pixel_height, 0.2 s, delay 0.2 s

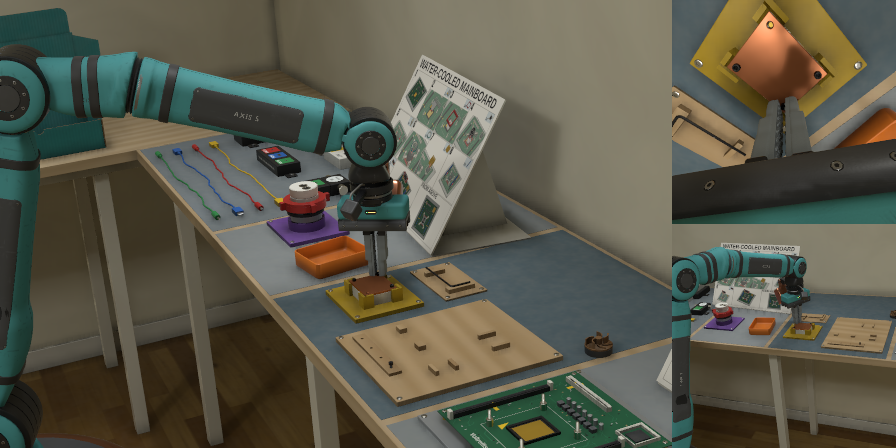R 9 727 1701, 0 100 0, -98 0 20, 5. Camera 763, -3 35 93, 100 8 0

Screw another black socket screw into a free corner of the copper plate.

R377267035499621499495
